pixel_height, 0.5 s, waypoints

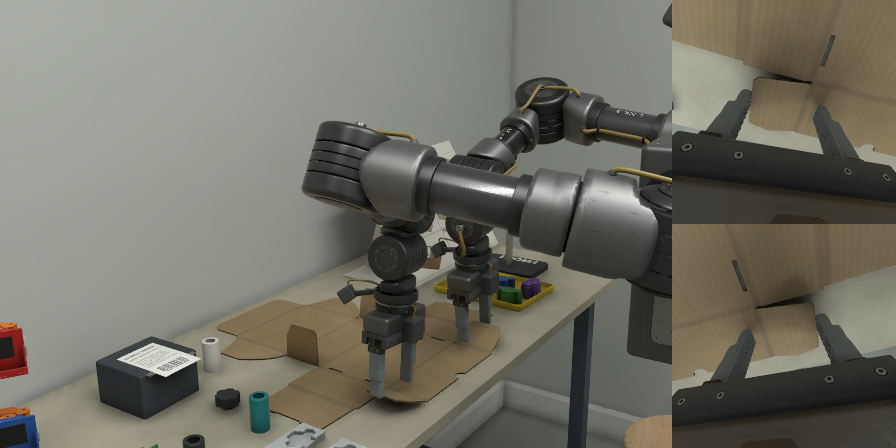R 240 573 1342, 6 100 7, 62 -9 78, 72. L 72 573 1129, -6 100 -7, 62 9 78, 73. Base. Camera 607, -1 27 96, 100 3 0

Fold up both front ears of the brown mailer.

R474334015486500512499 L390392015514500489499 B500500500
